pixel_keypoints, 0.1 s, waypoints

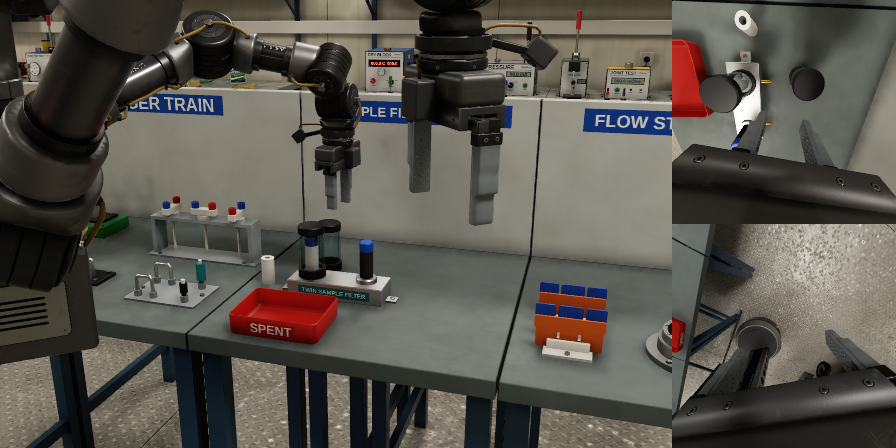R 109 -29 702, 2 95 31, 36 28 -89, 110. L 6 -50 1510, 2 95 31, 51 -28 81, 46. Base. Camera 591, -2 -95 -31

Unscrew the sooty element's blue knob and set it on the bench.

R615269500 L508384480521464477497475484 B500500501
